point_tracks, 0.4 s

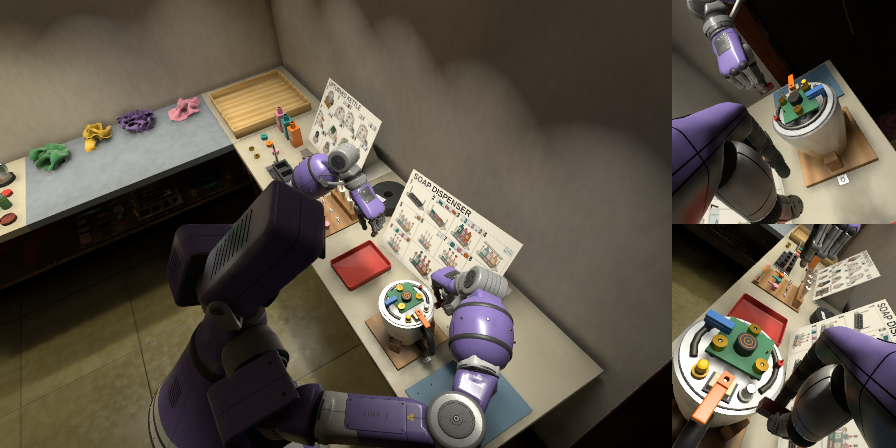R 271 197 1055, 11 67 73, -40 -65 65, 1, tips 15 35 124, 16 57 126, 6 45 64, -10 42 56. L 95 16 1179, 11 67 73, -62 -53 58, 10, tips 15 -29 124, 16 -65 125, 7 -43 74, -10 -41 65. Base. Camera 1151, -11 -67 -74
0: (445.0, 272.3, 0.967)
1: (443.1, 302.8, 1.048)
2: (438.3, 296.4, 1.062)
3: (0.015, 0.035, 0.124)
4: (0.016, 0.057, 0.126)
5: (0.006, 0.045, 0.064)
6: (-0.010, 0.042, 0.056)
10: (365.7, 198.9, 1.091)
11: (364.5, 225.9, 1.188)
12: (371.5, 231.6, 1.171)
13: (0.015, -0.029, 0.124)
14: (0.016, -0.065, 0.125)
15: (0.007, -0.043, 0.074)
16: (-0.010, -0.041, 0.065)
base: (0.000, 0.000, 0.000)

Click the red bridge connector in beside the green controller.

0: (420.9, 253.9, 1.013)
1: (421.1, 284.0, 1.095)
2: (416.6, 278.7, 1.107)
3: (0.016, 0.044, 0.122)
4: (0.018, 0.048, 0.122)
5: (0.006, 0.045, 0.063)
10: (365.6, 198.9, 1.091)
11: (364.5, 225.9, 1.188)
12: (371.4, 231.5, 1.171)
13: (0.015, -0.030, 0.124)
14: (0.015, -0.064, 0.125)
15: (0.006, -0.043, 0.074)
16: (-0.010, -0.041, 0.066)
